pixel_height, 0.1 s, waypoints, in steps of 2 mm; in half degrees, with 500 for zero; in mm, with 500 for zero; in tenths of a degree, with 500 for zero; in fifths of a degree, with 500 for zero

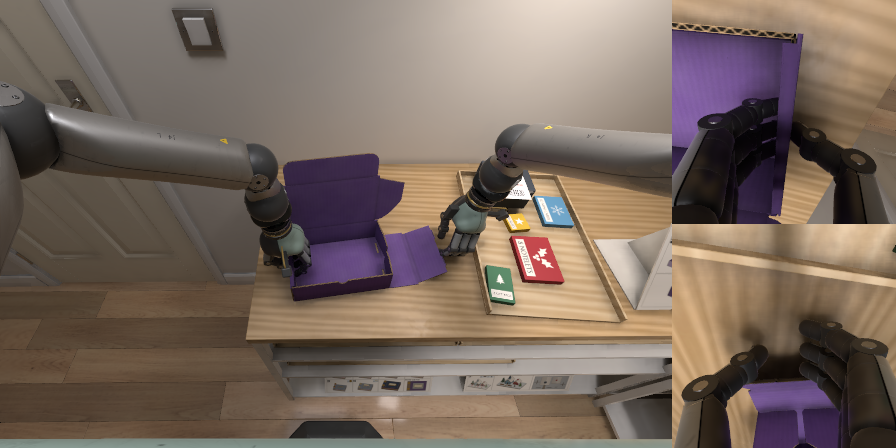R 275 681 459, -21 98 -4, 15 -1 -99, 29, tips 0 -24 144, 23 23 147, 0 23 147, -23 22 146. L -104 667 387, 8 100 2, -98 8 -15, 3, tips 0 12 141, 23 -8 145, 0 -9 144, -23 -9 144. Base. Head 0 53. Camera 1506, 0 80 60, 100 0 0

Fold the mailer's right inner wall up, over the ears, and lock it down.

R439241412498501519501t500500500i500501500m500501500r500501500 L291267413499500500497t500474485i500514494m500514495r500514495 B500500500 E501500
